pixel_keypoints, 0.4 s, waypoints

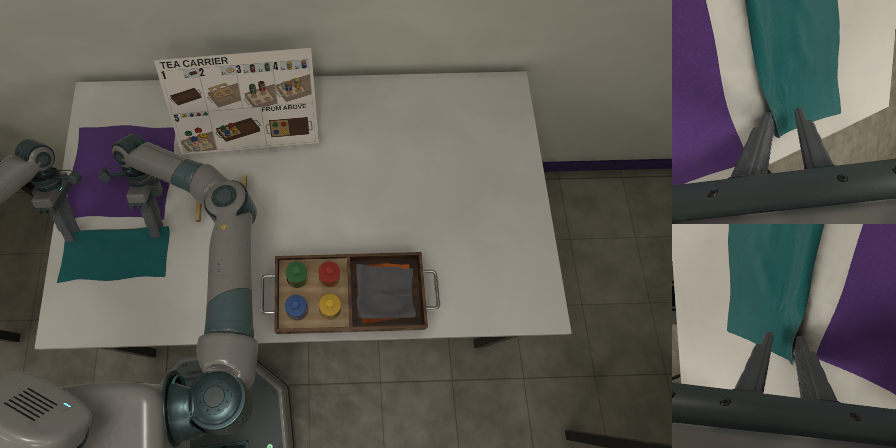R -514 13 1463, 3 77 64, -4 -64 77, 30. L -755 25 1459, 3 77 64, 4 64 -77, 30. Base. Camera 1417, 0 -32 -95

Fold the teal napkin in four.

R310456498319515498323498498 L220463498233521498239504498 B500500500
